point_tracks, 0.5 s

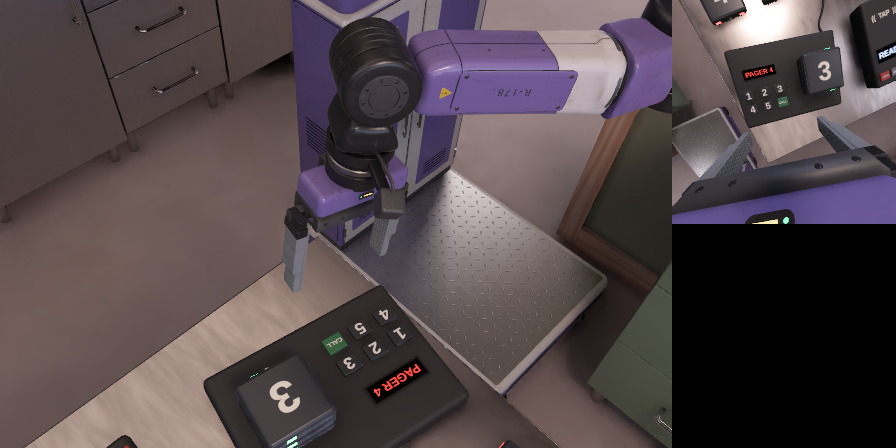R 2 43 764, -12 68 72, -84 32 -45, 110. Camera 789, 0 -63 -78
0: (351.0, 185.7, 0.678)
1: (380.8, 240.6, 0.793)
2: (289.2, 278.6, 0.735)

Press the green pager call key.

done
